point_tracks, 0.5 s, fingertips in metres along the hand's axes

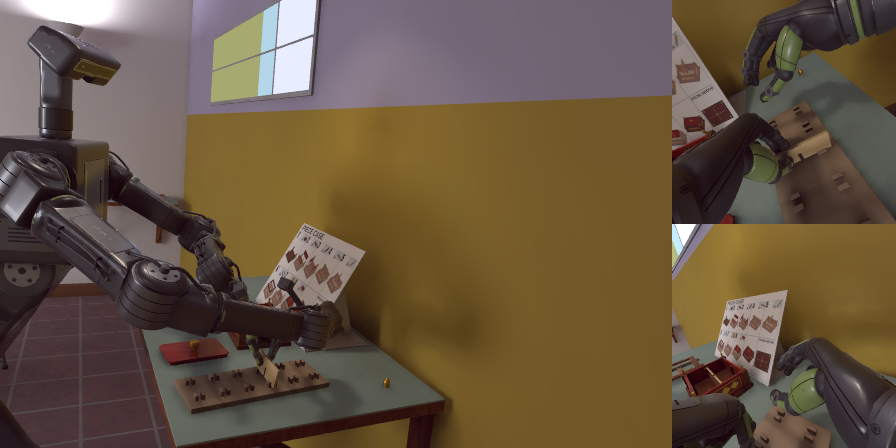R -64 230 1163, -44 44 78, 71 -37 60, 30, tips 15 25 124, 24 70 126, 6 70 126, -10 40 66, -22 39 60. L -161 302 1136, 1 100 -2, -85 0 -52, 1, tips 15 -39 123, 21 -55 126, 5 -55 124, -10 -41 66, -22 -39 60. Base. Camera 535, 10 -98 -15
0: (329.7, 307.7, 1.069)
1: (298.8, 329.3, 1.148)
2: (315.1, 318.7, 1.178)
3 thumb: (0.015, 0.025, 0.124)
4 index: (0.024, 0.070, 0.126)
5 middle: (0.006, 0.070, 0.126)
6 ring: (-0.010, 0.040, 0.066)
7 little: (-0.022, 0.039, 0.060)
10: (262.2, 304.6, 1.138)
11: (258.3, 359.4, 1.131)
12: (267.0, 358.1, 1.142)
13 thumb: (0.015, -0.039, 0.123)
14 index: (0.021, -0.055, 0.126)
15 middle: (0.005, -0.055, 0.124)
16 ring: (-0.010, -0.041, 0.066)
17 little: (-0.022, -0.039, 0.060)
base: (0.000, 0.000, 0.000)

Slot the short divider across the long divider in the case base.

0: (329.7, 307.6, 1.069)
1: (298.8, 329.3, 1.148)
2: (315.1, 318.6, 1.178)
3 thumb: (0.015, 0.024, 0.124)
4 index: (0.024, 0.069, 0.126)
5 middle: (0.006, 0.070, 0.125)
7 little: (-0.021, 0.039, 0.060)
10: (264.8, 279.1, 1.141)
11: (259.9, 333.4, 1.133)
12: (268.7, 332.7, 1.142)
13 thumb: (0.015, -0.048, 0.120)
14 index: (0.021, -0.051, 0.125)
15 middle: (0.005, -0.053, 0.123)
17 little: (-0.021, -0.039, 0.060)
